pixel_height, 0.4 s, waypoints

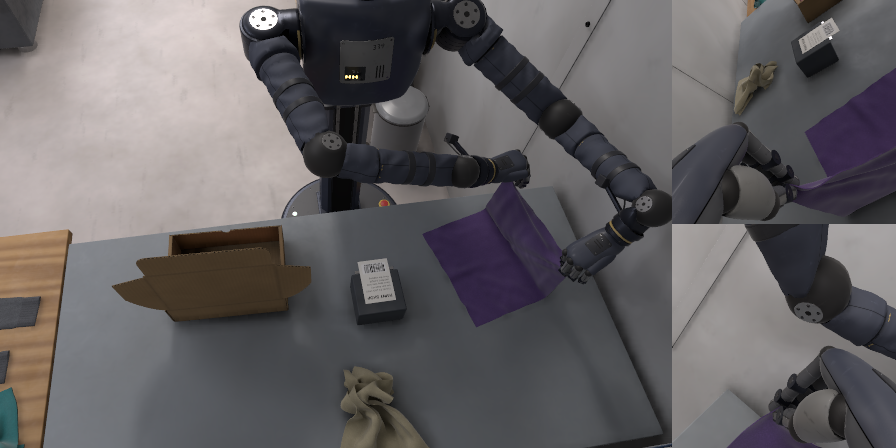R 466 986 708, 44 88 17, 82 -47 32, 0, tips 13 45 124, 21 50 125, 1 51 126, -13 47 122, -27 49 110. L 550 988 459, 8 100 0, 90 -7 43, 0, tips 14 -42 124, 22 -50 125, 4 -50 126, -13 -47 122, -27 -49 109. Base. Camera 1196, 2 87 49, 100 -3 0

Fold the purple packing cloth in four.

R506176202500499500500t506531483i497480490m504489494r500500500l500500500 L563267200500498500500t506466482i497520490m501511494r500500500l500500500 B500500500
